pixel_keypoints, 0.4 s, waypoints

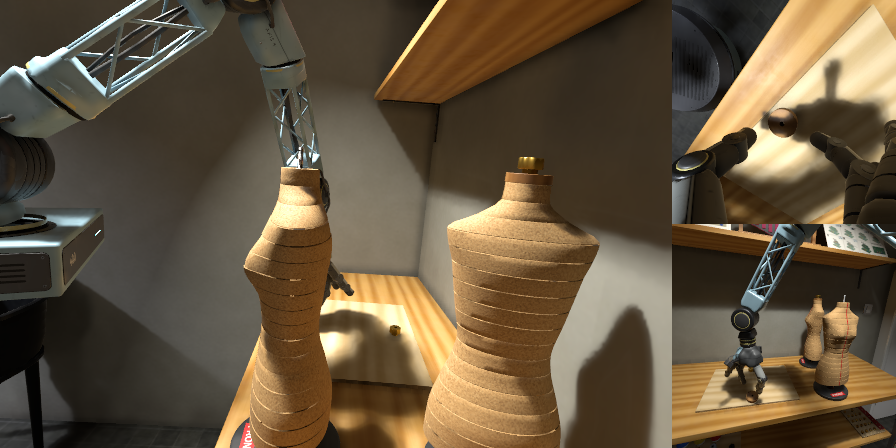R -77 198 937, -4 99 13, 78 -5 63, 72, tips 0 -49 176, 30 124 157, 0 46 178, -30 123 159. Camera 449, 7 -98 -17

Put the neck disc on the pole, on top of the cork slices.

R465547500458624481477607514t500500500i500500500m500500499r500502499
